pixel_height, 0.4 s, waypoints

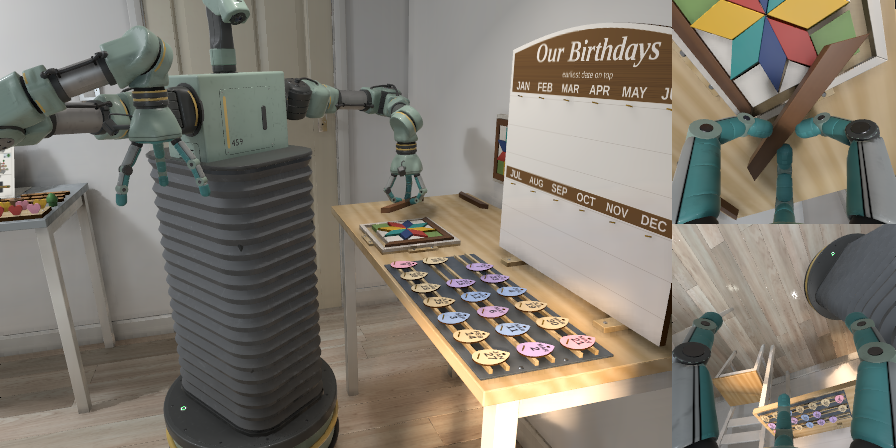R -329 210 892, 0 100 0, 66 0 75, 142, tips 0 -82 147, 71 41 147, -71 41 147. L 197 400 1417, 1 100 0, -97 1 -24, 26, tips 0 22 132, 19 -11 132, -17 -9 132. Base. Camera 468, -1 31 95, 100 4 0

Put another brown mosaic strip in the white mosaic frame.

R163188258500500500500 L399210047500558502497t500500500i497501499m501499500 B500500500
